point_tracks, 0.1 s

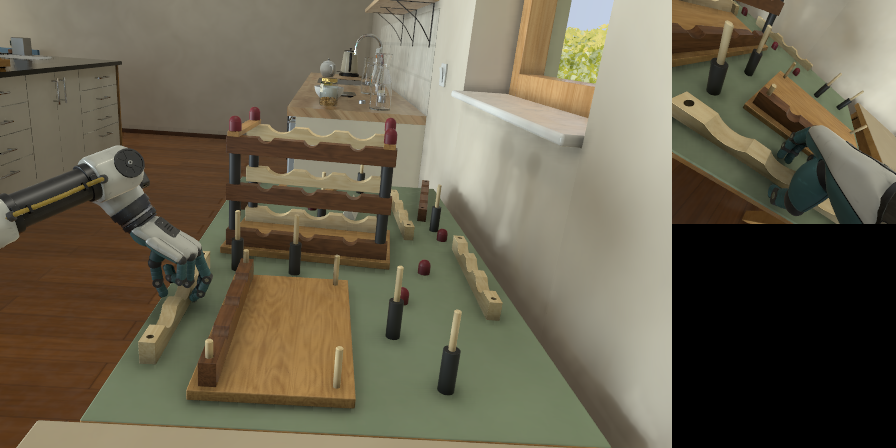R -270 115 929, -7 94 32, 100 7 3, 38, tips 15 20 124, 24 73 125, 7 74 125, -10 40 66, -21 39 60. Base. Camera 455, 7 -95 -32
0: (176.5, 224.3, 0.890)
1: (161.2, 288.8, 0.928)
2: (195.3, 290.9, 0.930)
3: (0.015, 0.020, 0.124)
4: (0.024, 0.073, 0.125)
5: (0.007, 0.074, 0.125)
6: (-0.010, 0.040, 0.066)
7: (-0.021, 0.039, 0.060)
base: (0.000, 0.000, 0.000)

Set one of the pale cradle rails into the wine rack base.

0: (176.7, 230.4, 0.894)
1: (161.5, 294.4, 0.932)
2: (195.6, 296.5, 0.934)
3: (0.016, 0.019, 0.124)
6: (-0.010, 0.040, 0.065)
